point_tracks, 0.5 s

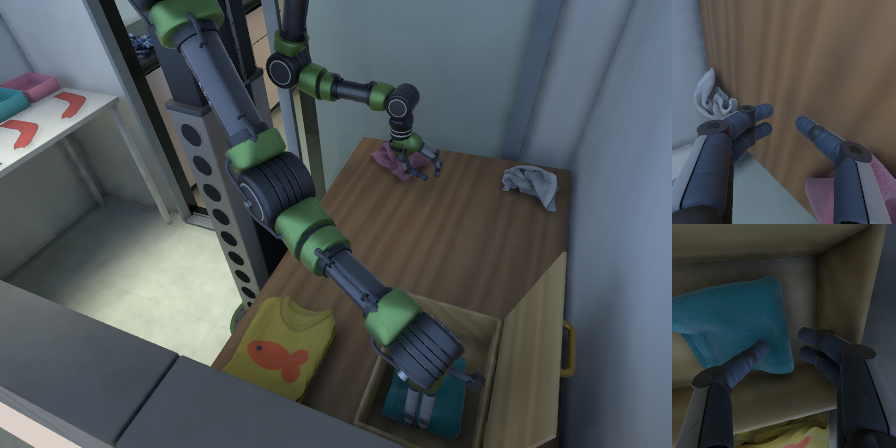R 148 312 714, 2 83 56, -40 52 -76, 32, tips 0 -25 146, 12 24 146, -12 24 147. L 274 -148 1205, 66 66 35, -68 33 66, 25, tips 0 22 145, 12 -20 147, -12 -20 146. Base. Camera 813, -7 -72 -69
0: (428.5, 358.8, 0.647)
1: (424.5, 391.2, 0.734)
2: (417.2, 416.8, 0.695)
3: (0.000, -0.025, 0.146)
4: (0.012, 0.024, 0.146)
5: (-0.012, 0.024, 0.147)
10: (404.1, 142.0, 1.163)
11: (422.7, 175.2, 1.220)
12: (435.4, 168.9, 1.190)
13: (0.000, 0.022, 0.145)
14: (0.012, -0.020, 0.147)
15: (-0.012, -0.020, 0.146)
base: (0.000, 0.000, 0.000)

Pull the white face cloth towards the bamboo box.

0: (429.1, 336.8, 0.632)
1: (427.2, 374.0, 0.717)
2: (419.7, 398.9, 0.678)
5: (-0.012, 0.024, 0.146)
13: (0.000, 0.021, 0.145)
14: (0.012, -0.021, 0.147)
